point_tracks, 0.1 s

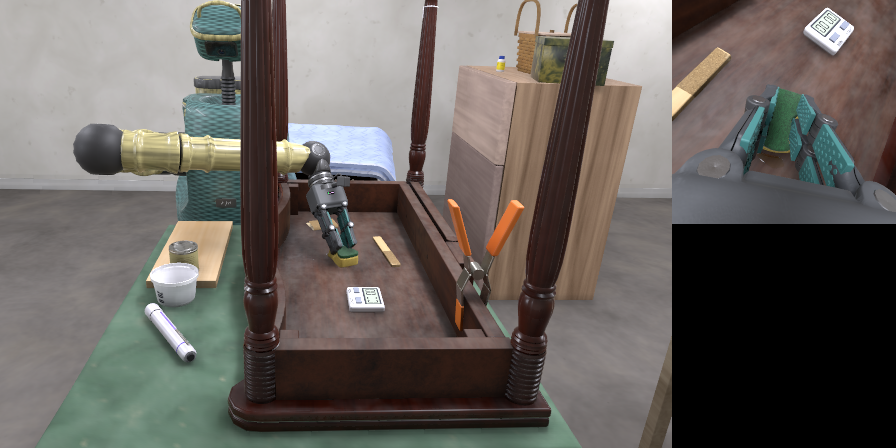R 14 43 1287, 31 89 -33, -88 14 -45, 24. Camera 1457, 4 -93 -36
0: (325.5, 196.6, 1.327)
1: (349.3, 240.0, 1.297)
2: (332.7, 243.0, 1.277)

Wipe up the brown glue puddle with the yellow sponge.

0: (329.4, 201.5, 1.300)
1: (353.4, 246.1, 1.270)
2: (337.2, 249.1, 1.251)
